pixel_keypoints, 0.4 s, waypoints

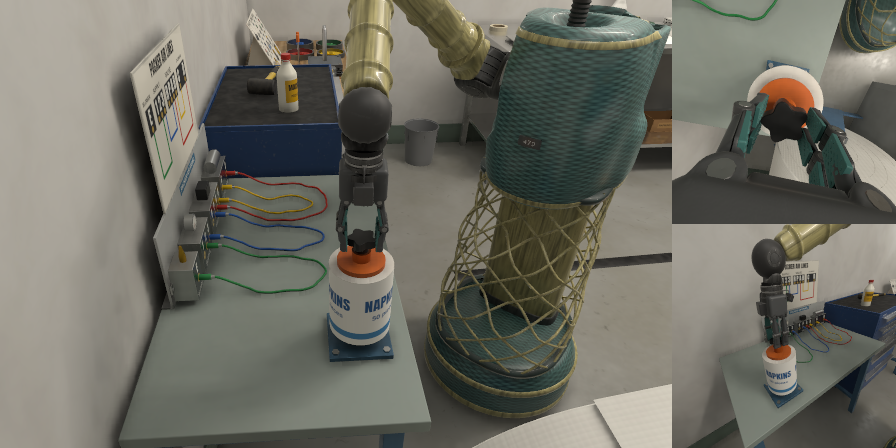R 46 23 886, 0 84 55, 100 1 -2, 51. Base. Camera 1577, 0 -83 -56

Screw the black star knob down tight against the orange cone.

R526429501513505523535527481 B501500500
